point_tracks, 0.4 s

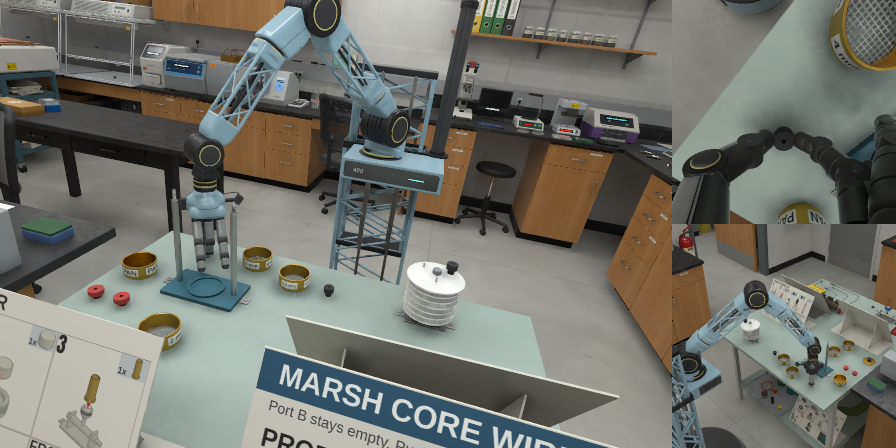R -367 64 1146, -11 90 42, 42 43 -80, 20, tips 0 -23 175, 30 109 169, 0 21 178, -30 109 169. Base. Camera 619, 11 -90 -43
0: (204.8, 206.7, 1.096)
1: (204.9, 242.1, 1.163)
2: (207.1, 248.8, 1.130)
3: (0.000, -0.023, 0.175)
4: (0.030, 0.109, 0.169)
5: (0.000, 0.021, 0.178)
6: (-0.030, 0.109, 0.169)
base: (0.000, 0.000, 0.000)

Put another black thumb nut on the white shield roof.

0: (204.9, 200.6, 1.088)
1: (205.4, 237.8, 1.149)
2: (206.8, 241.9, 1.129)
3: (0.000, -0.016, 0.173)
4: (0.030, 0.107, 0.171)
5: (0.000, 0.009, 0.174)
6: (-0.030, 0.103, 0.173)
